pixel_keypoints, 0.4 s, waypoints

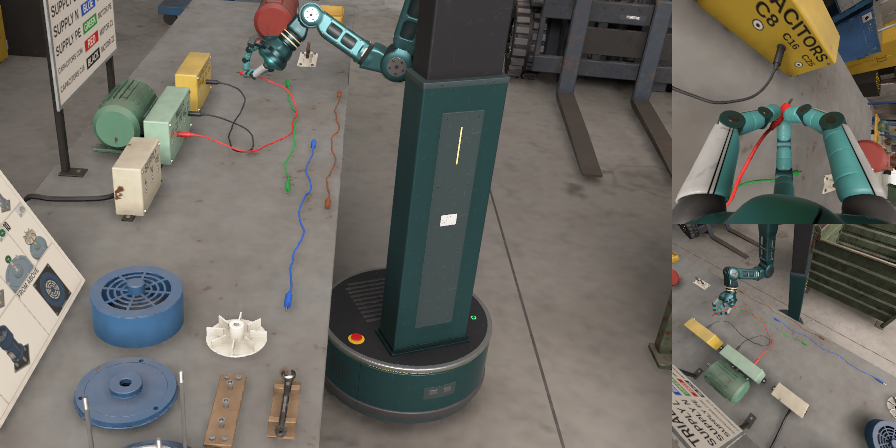R -244 -431 2211, -71 30 64, 20 -78 59, 8, tips 0 -14 153, 8 4 150, -13 7 152. Base. Camera 815, 5 -87 -49

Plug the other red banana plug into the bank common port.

R434263486397296472397289469t500506498i500500500m506496497 B500500500
